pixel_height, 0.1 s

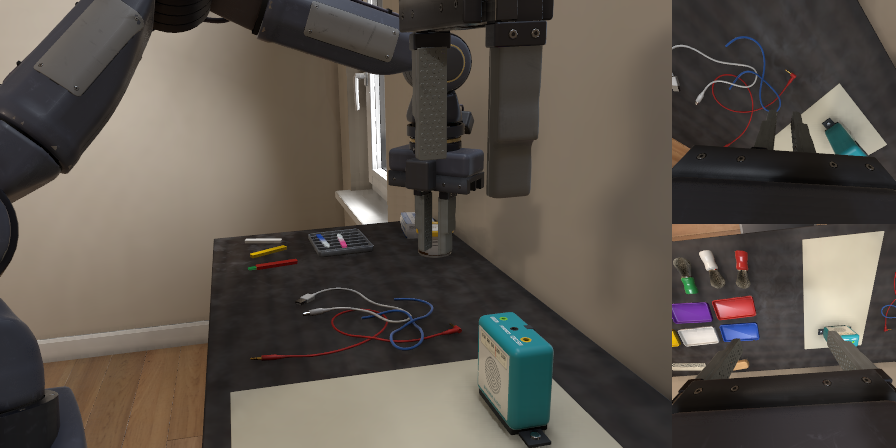R 74 63 360, 0 100 0, -18 0 98, 110. L 116 242 740, 0 100 0, 78 0 -63, 18. Camera 379, -1 28 96, 100 5 0

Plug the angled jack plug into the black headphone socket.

R463154315 L441269097500534500500
